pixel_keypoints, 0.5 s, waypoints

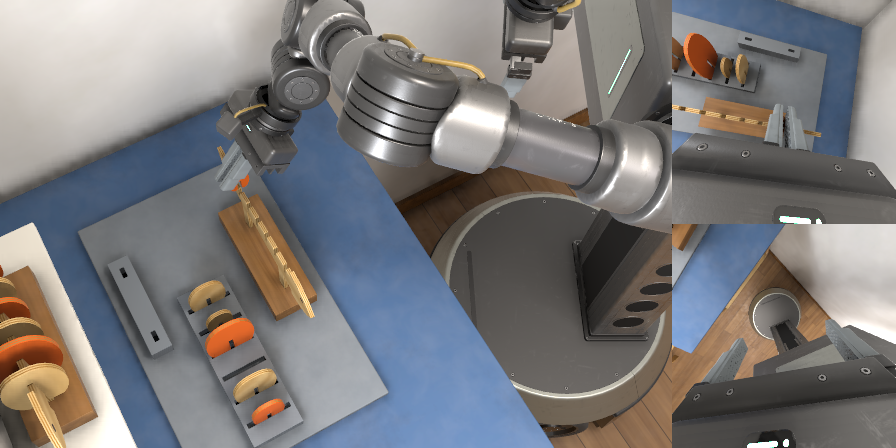R 210 -218 1097, -2 22 98, 9 -97 22, 110. L -151 -64 1268, -51 61 61, -49 -79 38, 5. Base. Camera 1277, 1 -44 -90

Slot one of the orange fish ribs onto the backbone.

R695160500 L433360519390437517396453519 B500500500
